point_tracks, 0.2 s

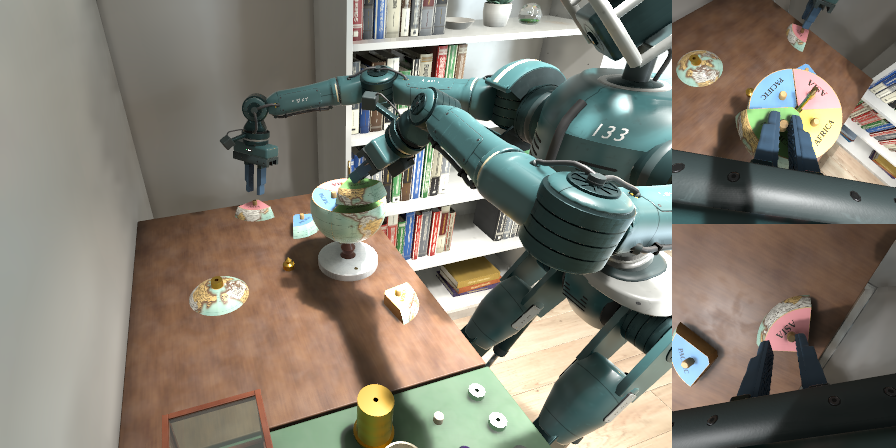R -211 -93 1158, -8 91 40, -85 -27 44, 26. L 45 -94 838, -52 37 77, 66 -41 63, 11. Base. Camera 616, -1 -85 -53
0: (254.7, 142.3, 1.110)
1: (261.1, 189.5, 1.148)
2: (247.6, 185.3, 1.168)
10: (398.2, 140.9, 0.745)
11: (363.5, 170.6, 0.848)
12: (353.4, 176.1, 0.828)
base: (0.000, 0.000, 0.000)

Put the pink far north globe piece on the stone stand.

0: (253.3, 144.4, 1.113)
1: (259.5, 191.3, 1.152)
2: (246.3, 186.9, 1.172)
10: (396.7, 142.3, 0.752)
11: (360.7, 172.4, 0.851)
12: (354.2, 176.0, 0.839)
